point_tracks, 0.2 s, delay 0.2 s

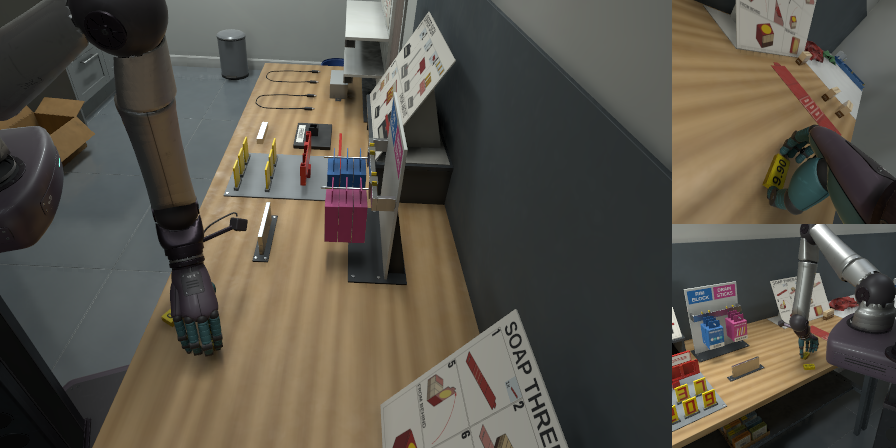R -233 199 812, -4 77 63, 36 60 -71, 51, tips 15 17 124, 21 81 126, 4 84 125, -13 82 122, -28 83 110. Camera 702, 4 -77 -63
0: (200.3, 285.7, 0.736)
1: (207.7, 315.3, 0.837)
2: (213.4, 344.7, 0.787)
3: (0.015, 0.017, 0.124)
4: (0.021, 0.081, 0.126)
5: (0.004, 0.084, 0.125)
6: (-0.013, 0.082, 0.122)
7: (-0.028, 0.083, 0.110)

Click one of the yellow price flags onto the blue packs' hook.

0: (201.0, 289.2, 0.741)
1: (208.2, 317.8, 0.843)
2: (214.2, 348.0, 0.791)
3: (0.015, 0.015, 0.124)
4: (0.021, 0.078, 0.126)
5: (0.004, 0.079, 0.125)
6: (-0.013, 0.079, 0.122)
7: (-0.028, 0.081, 0.109)
